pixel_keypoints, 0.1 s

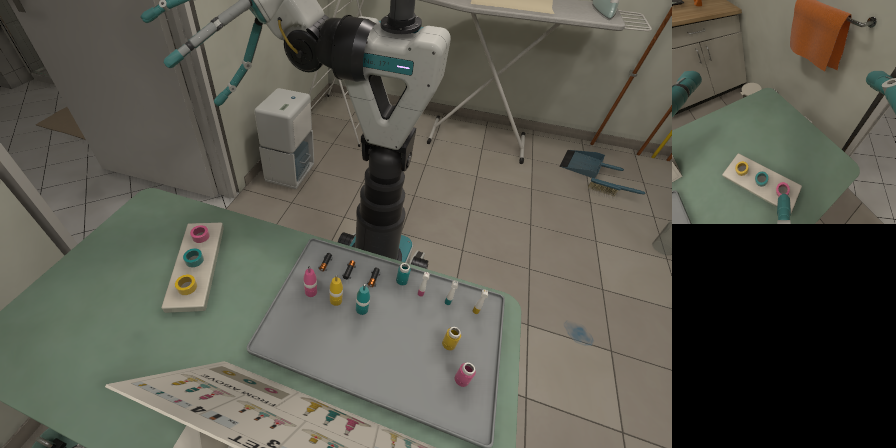R -257 -271 610, -79 61 8, -22 -40 89, 175, tips 0 -96 200, 83 48 200, -83 48 200. Base. Camera 704, 1 -69 -72

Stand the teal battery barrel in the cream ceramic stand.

R404186497340256496357255497 B489540490
